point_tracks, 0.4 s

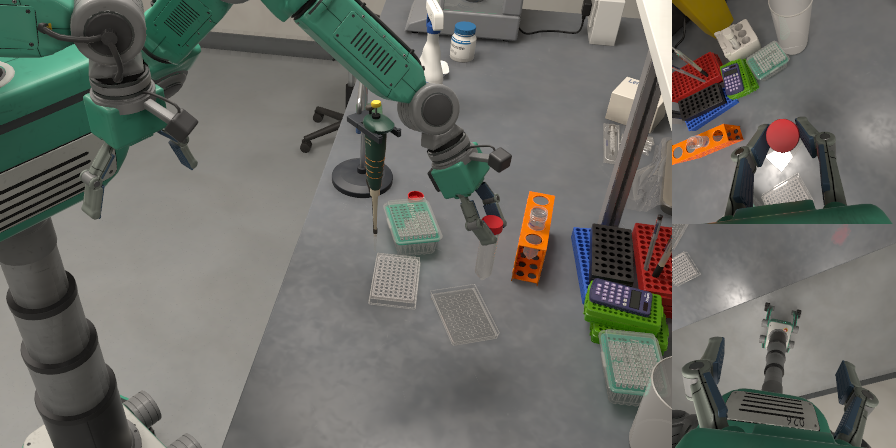R -232 -41 890, -1 77 64, -69 46 -56, 116. L 239 8 1137, 49 81 31, -49 56 -67, 30. Base. Camera 1877, 0 -77 -64
0: (124.3, 101.2, 0.814)
1: (187.4, 165.1, 0.928)
2: (92.5, 214.1, 0.852)
10: (456.5, 163.1, 1.099)
11: (485.2, 237.9, 1.120)
12: (496.8, 219.4, 1.154)
base: (0.000, 0.000, 0.000)

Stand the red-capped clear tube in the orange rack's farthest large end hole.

0: (124.6, 101.0, 0.814)
1: (187.6, 164.8, 0.929)
2: (92.8, 213.9, 0.853)
10: (486.5, 138.2, 1.151)
11: (519.8, 200.8, 1.190)
12: (521.9, 193.5, 1.204)
